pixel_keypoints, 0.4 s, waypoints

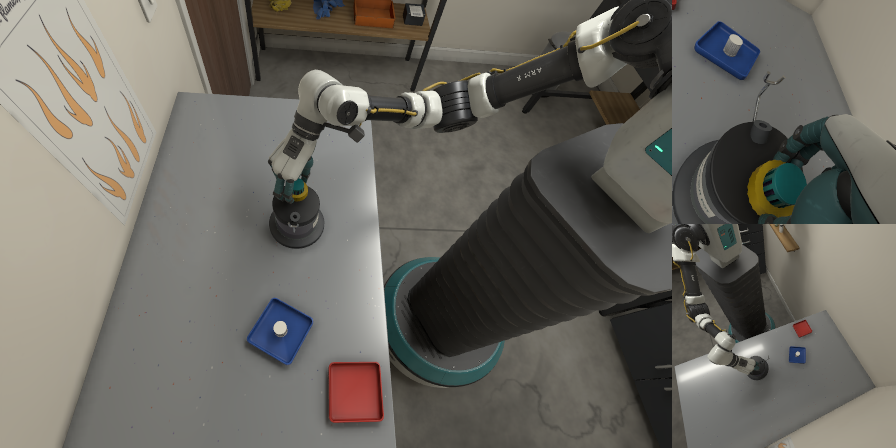R -94 -83 764, -9 47 88, -57 70 -43, 43, tips 15 17 124, 24 76 125, 6 74 125, -10 43 56, -22 42 51. Base. Camera 1605, 9 -47 -88

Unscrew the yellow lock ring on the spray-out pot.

R458394499465435495454456502t502521496i499488498m500490497r500499500l501499501 B500500500
